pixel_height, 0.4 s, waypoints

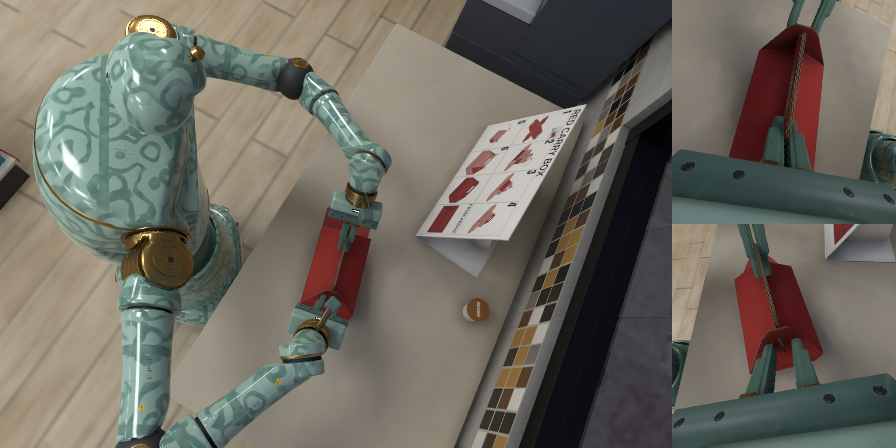R 101 1038 171, 30 74 61, 94 -11 -33, 20. L 137 1051 309, -16 77 -62, -97 0 25, 4. Base. Camera 1180, 11 94 32, 99 -11 0

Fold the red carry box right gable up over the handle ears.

R330297142 L343244128500500500497 B500500500
